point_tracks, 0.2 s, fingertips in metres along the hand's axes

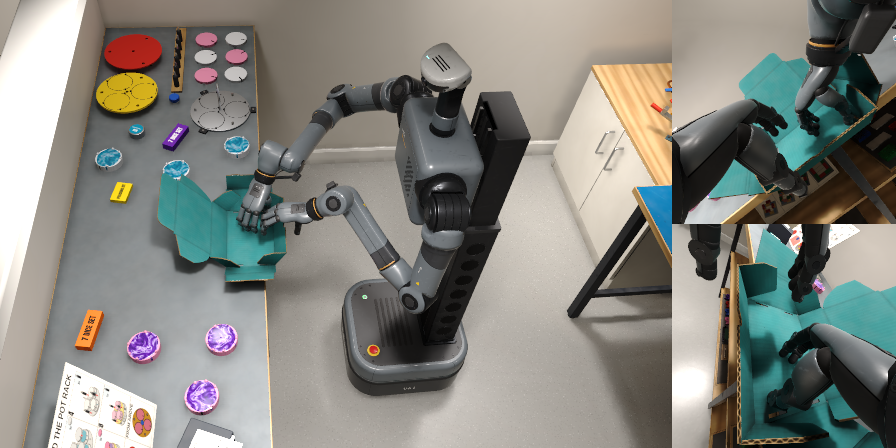R -239 -11 1949, -7 61 79, -50 67 -56, 56, tips 16 11 124, 27 83 125, 6 84 125, -16 83 121. L -163 8 1843, -37 57 74, 93 24 28, 82, tips 17 6 124, 28 -93 125, 6 -92 125, -17 -93 122. Base. Camera 2408, 5 -62 -79
0: (257.0, 194.3, 1.854)
1: (265.0, 211.3, 1.970)
2: (251.2, 227.5, 1.928)
3 thumb: (0.016, 0.011, 0.124)
4 index: (0.027, 0.083, 0.125)
5 middle: (0.006, 0.084, 0.125)
6 ring: (-0.016, 0.083, 0.121)
10: (292.4, 201.6, 1.754)
11: (296.0, 230.0, 1.857)
12: (262.8, 221.7, 1.828)
13 thumb: (0.017, 0.006, 0.124)
14 index: (0.028, -0.093, 0.125)
15 middle: (0.006, -0.092, 0.125)
16 ring: (-0.017, -0.093, 0.122)
base: (0.000, 0.000, 0.000)

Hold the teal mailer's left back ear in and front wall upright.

0: (257.8, 196.4, 1.865)
1: (266.1, 213.2, 1.981)
2: (252.3, 229.5, 1.938)
3 thumb: (0.020, 0.009, 0.124)
4 index: (0.027, 0.084, 0.125)
10: (289.1, 200.0, 1.743)
11: (296.3, 228.8, 1.848)
12: (258.0, 220.5, 1.817)
13 thumb: (0.017, 0.024, 0.117)
14 index: (0.030, -0.109, 0.122)
15 middle: (0.006, -0.111, 0.123)
16 ring: (-0.019, -0.111, 0.120)
